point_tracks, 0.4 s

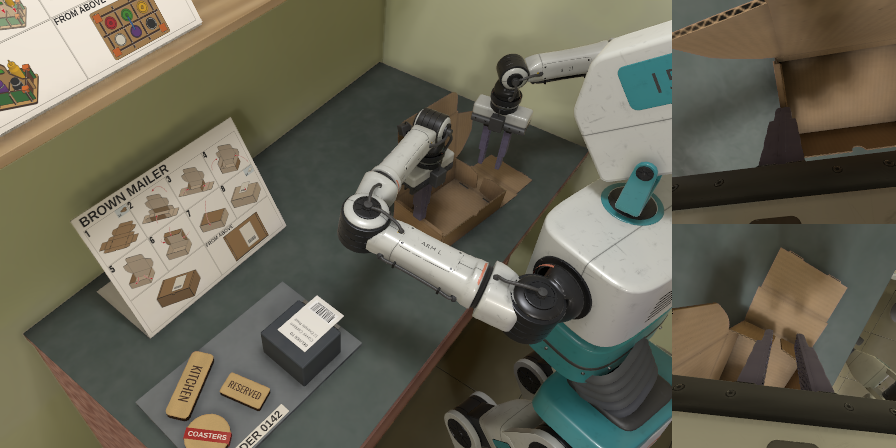R 387 -160 1551, -1 68 74, 88 36 -32, 33. L 196 -25 1445, 0 67 74, 75 -49 45, 0. Base. Camera 1130, 0 -68 -74
0: (498.9, 121.0, 1.463)
1: (479.3, 155.8, 1.559)
2: (499.4, 162.7, 1.542)
10: (424.0, 174.7, 1.356)
11: (421.7, 210.1, 1.449)
12: (415.8, 214.3, 1.440)
base: (0.000, 0.000, 0.000)

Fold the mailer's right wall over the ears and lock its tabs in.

0: (512.7, 114.1, 1.500)
1: (496.1, 152.2, 1.587)
2: (510.0, 151.5, 1.589)
10: (422.9, 180.0, 1.369)
11: (420.6, 215.1, 1.462)
12: (414.7, 219.2, 1.453)
